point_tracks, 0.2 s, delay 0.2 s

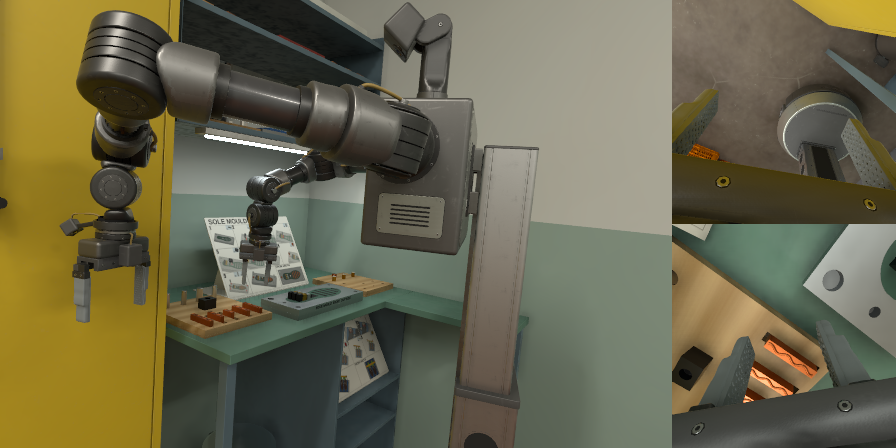R -250 175 1322, -14 97 19, 97 9 24, 56. L -392 144 753, -8 99 9, 33 -6 94, 110. Base. Camera 409, 8 -99 -9
0: (258.3, 242.3, 1.300)
1: (241.6, 278.9, 1.313)
2: (266.5, 280.4, 1.331)
10: (114.7, 237.2, 0.743)
11: (140.5, 296.5, 0.814)
12: (79.6, 314.2, 0.692)
base: (0.000, 0.000, 0.000)

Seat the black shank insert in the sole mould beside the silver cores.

0: (238.9, 244.1, 1.265)
1: (220.9, 282.2, 1.270)
2: (245.4, 281.7, 1.310)
10: (115.0, 237.1, 0.743)
11: (140.8, 296.4, 0.815)
12: (79.9, 314.1, 0.692)
